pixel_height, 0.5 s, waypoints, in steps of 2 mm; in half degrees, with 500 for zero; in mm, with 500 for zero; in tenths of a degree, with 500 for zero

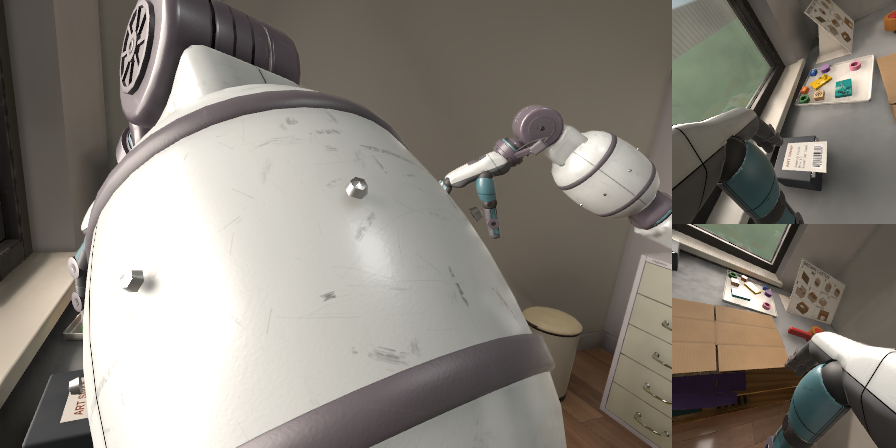R 287 203 857, 0 100 0, -94 0 33, 119, tips 21 -14 152, 30 130 154, 6 130 154. L -160 200 341, 0 100 0, 83 0 -56, 119, tips 21 13 152, 30 -130 154, 6 -130 154. Base. Camera 1177, 2 25 97, 100 -7 0

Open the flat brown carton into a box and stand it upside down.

R459225487500500500500t500500500i500500500m500500500 L147328489500500500500 B507412563
